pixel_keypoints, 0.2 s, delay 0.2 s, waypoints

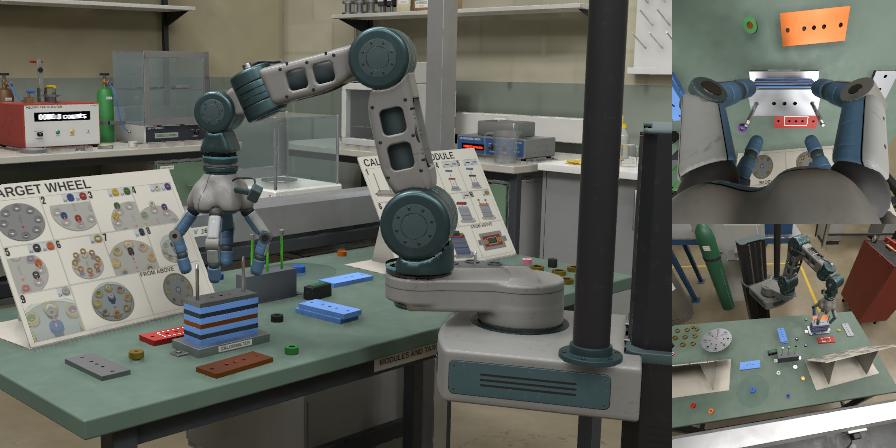R -196 70 1649, -1 99 16, -100 -2 5, 101, tips 0 -60 157, 60 0 158, 0 60 157, -60 0 157. Base. Camera 1342, 1 -99 -16

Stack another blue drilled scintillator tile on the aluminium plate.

R395415507432521500363516514t500500500i501500500m500500500r500500500 B500500500
